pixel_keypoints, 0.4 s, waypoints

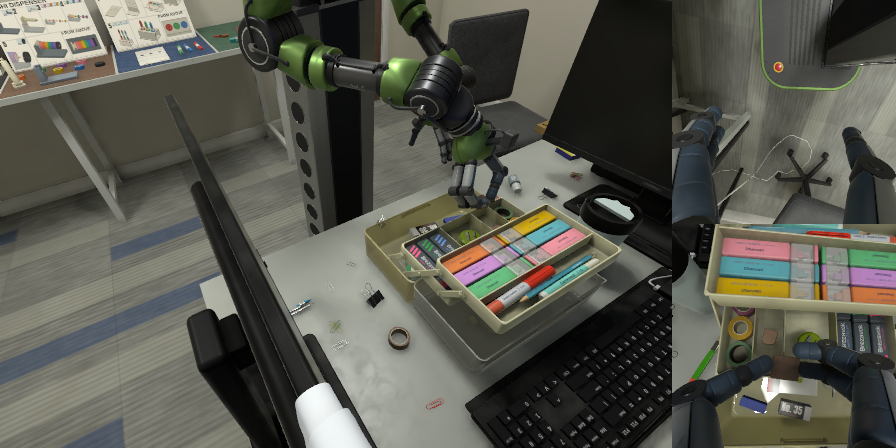R 278 -35 643, 27 94 21, -82 34 -46, 20, tips 0 -19 129, 12 17 129, -12 20 130. L 297 -239 1107, 8 77 63, -58 -48 66, 126, tips 0 75 145, 12 -74 147, -12 -74 147. Base. Camera 1328, -6 -73 -68

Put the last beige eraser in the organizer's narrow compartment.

R640392562660480528648487533t500502499i500500500m500498499 L595333500575377500609400500 B500500500
